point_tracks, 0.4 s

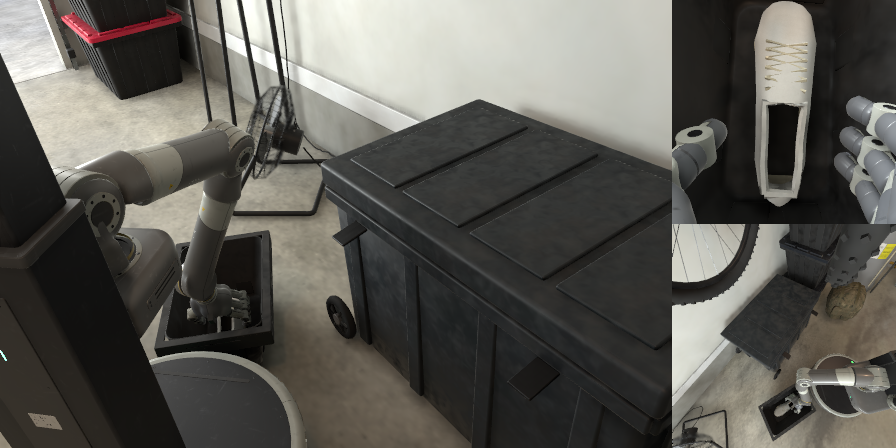R -334 272 1667, 7 47 88, 98 -18 1, 107, tips 0 -66 176, 30 65 178, 0 64 178, -30 64 178. Camera 1273, -10 -82 -57
0: (211.1, 300.9, 1.561)
1: (200.7, 318.8, 1.666)
2: (243.1, 311.1, 1.668)
3: (0.000, -0.066, 0.176)
4: (0.030, 0.065, 0.178)
5: (0.000, 0.064, 0.178)
6: (-0.030, 0.064, 0.178)

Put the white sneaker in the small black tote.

0: (203.2, 276.4, 1.505)
1: (192.8, 296.6, 1.610)
2: (237.1, 288.6, 1.611)
3: (0.000, -0.067, 0.175)
4: (0.030, 0.064, 0.178)
5: (0.000, 0.065, 0.178)
6: (-0.030, 0.065, 0.178)
